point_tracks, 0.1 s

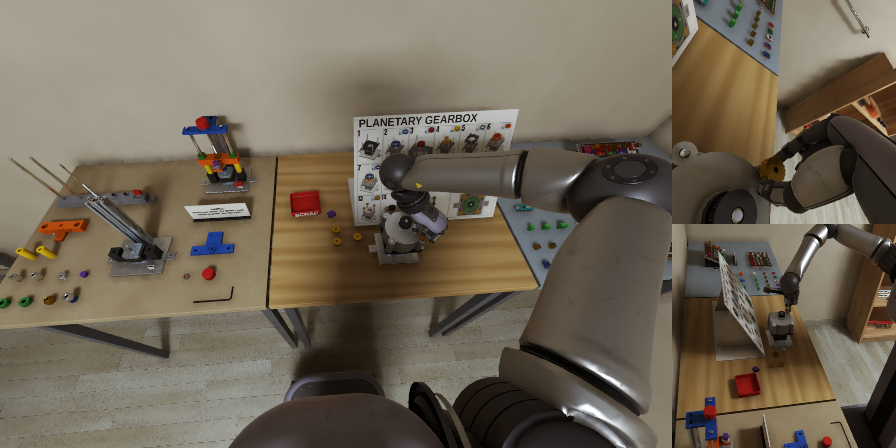R 208 25 632, 0 55 83, 91 36 -23, 11, tips 12 23 105, 13 56 106, 6 37 56, -9 35 50. Base. Camera 669, 0 -55 -83
0: (440.3, 202.3, 0.532)
1: (417.0, 231.2, 0.636)
2: (430.0, 236.0, 0.629)
3: (0.012, 0.023, 0.105)
4: (0.013, 0.056, 0.106)
5: (0.006, 0.037, 0.056)
6: (-0.009, 0.035, 0.050)
base: (0.000, 0.000, 0.000)

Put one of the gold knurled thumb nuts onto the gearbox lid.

0: (440.3, 202.0, 0.532)
1: (420.9, 230.1, 0.637)
2: (426.1, 236.6, 0.628)
3: (0.014, 0.030, 0.103)
4: (0.014, 0.050, 0.103)
5: (0.006, 0.037, 0.055)
6: (-0.009, 0.034, 0.050)
